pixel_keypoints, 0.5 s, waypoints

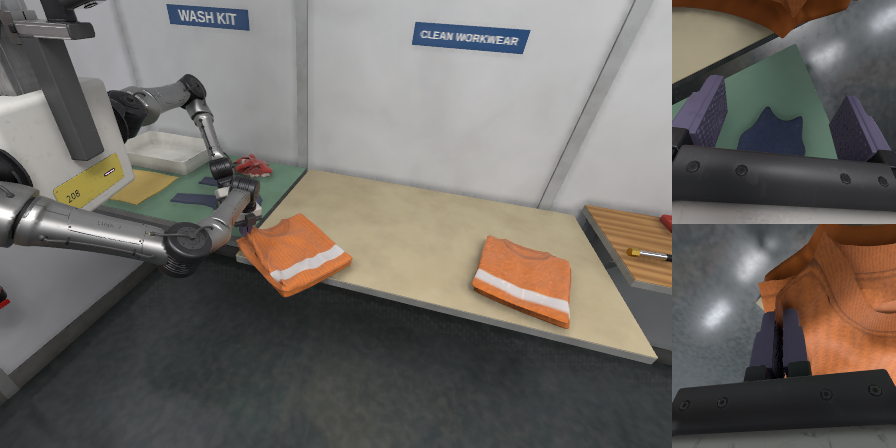R -315 23 1123, -19 77 61, 77 -27 58, 5. L -376 -42 1236, 30 94 13, -78 32 -54, 94. Base. Camera 1555, 5 -82 -57

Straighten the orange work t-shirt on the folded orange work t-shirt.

R406473525404518518408516513 L390437500386489500414475500 B500500500
